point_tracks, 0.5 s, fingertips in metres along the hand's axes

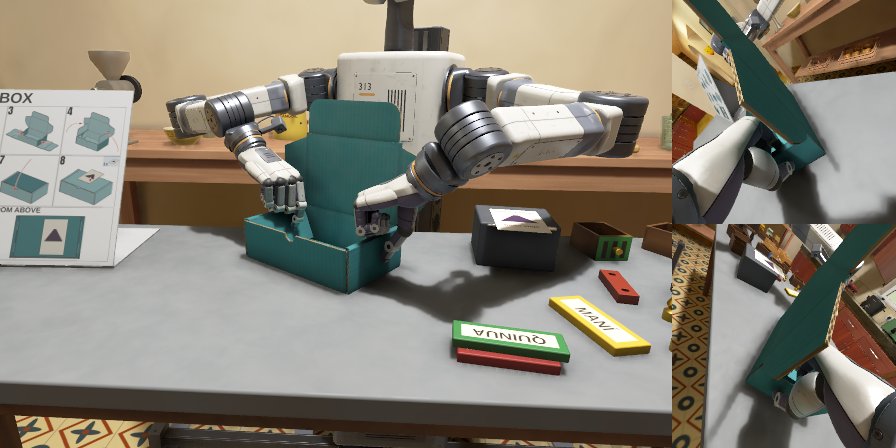R -89 -4 808, 8 97 24, 76 10 -64, 10, tips 15 31 123, 15 67 124, 7 45 63, -10 42 56, -22 42 51. L 66 41 678, -13 92 38, 78 33 -54, 0, tips 16 -38 123, 16 -55 124, 6 -45 61, -10 -43 56, -22 -42 51. Base. Camera 287, 1 -95 -31
0: (278.2, 153.7, 0.780)
1: (279.8, 220.2, 0.817)
2: (291.1, 221.7, 0.798)
3 thumb: (0.015, 0.031, 0.123)
4 index: (0.015, 0.067, 0.124)
5 middle: (0.007, 0.045, 0.063)
6 ring: (-0.010, 0.042, 0.056)
7 little: (-0.022, 0.042, 0.051)
10: (392.7, 174.0, 0.632)
11: (384.2, 253.0, 0.672)
12: (373.2, 248.2, 0.683)
13 thumb: (0.016, -0.038, 0.123)
14 index: (0.016, -0.055, 0.124)
15 middle: (0.006, -0.045, 0.061)
16 ring: (-0.010, -0.043, 0.056)
17 little: (-0.022, -0.042, 0.051)
base: (0.000, 0.000, 0.000)

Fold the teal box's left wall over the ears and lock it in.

0: (286.1, 156.2, 0.766)
1: (280.5, 221.1, 0.813)
2: (291.9, 224.9, 0.796)
3 thumb: (0.015, 0.033, 0.122)
4 index: (0.015, 0.068, 0.124)
7 little: (-0.021, 0.042, 0.051)
10: (392.0, 184.6, 0.635)
11: (384.7, 262.3, 0.676)
12: (373.7, 257.5, 0.687)
13 thumb: (0.021, -0.074, 0.103)
14 index: (0.024, -0.021, 0.103)
15 middle: (0.006, -0.045, 0.062)
